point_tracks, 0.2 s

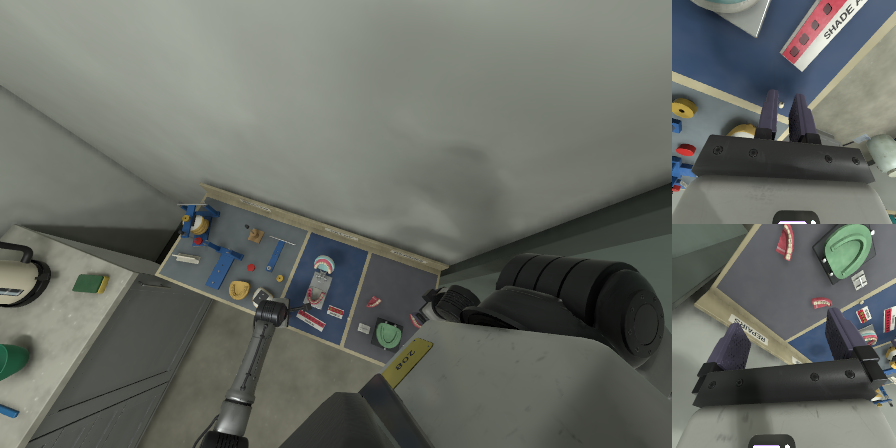R 289 255 693, 0 35 94, -76 61 -23, 94. L -191 339 858, 7 36 93, 0 93 -36, 17. Base. Camera 961, 0 -35 -94
0: (446.5, 305.0, 0.581)
1: (440.5, 292.9, 0.706)
2: (415.9, 318.4, 0.680)
10: (275.3, 311.8, 0.746)
11: (284.8, 316.7, 0.851)
12: (285.6, 306.2, 0.865)
base: (0.000, 0.000, 0.000)

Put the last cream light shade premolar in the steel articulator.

0: (446.5, 304.9, 0.581)
1: (440.5, 292.8, 0.706)
2: (415.9, 318.3, 0.680)
10: (275.9, 311.7, 0.752)
11: (285.1, 316.5, 0.858)
12: (286.0, 306.1, 0.871)
